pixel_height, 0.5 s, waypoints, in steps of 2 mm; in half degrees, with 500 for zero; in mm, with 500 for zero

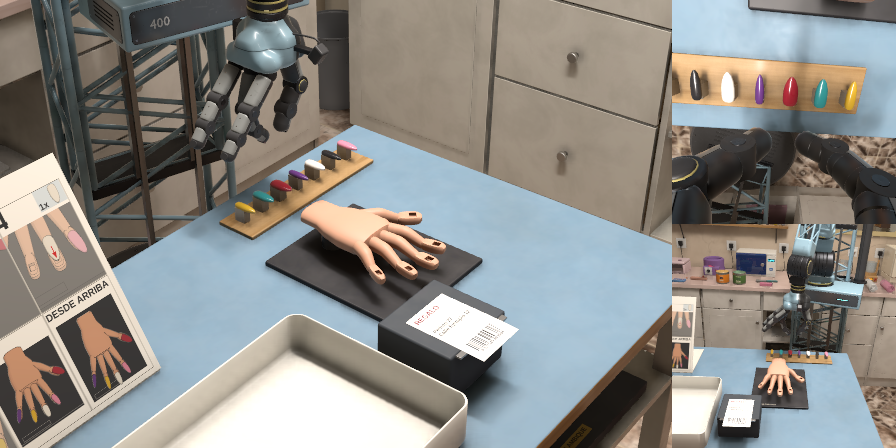R -113 803 1493, -2 100 -2, -62 -3 -78, 19, tips 0 -23 176, 30 125 157, 0 20 178, -30 125 157. Camera 1751, -1 55 83, 100 2 0

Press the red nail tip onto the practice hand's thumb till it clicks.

R274143460500502499501t500500500i500500500m500500500r500500500
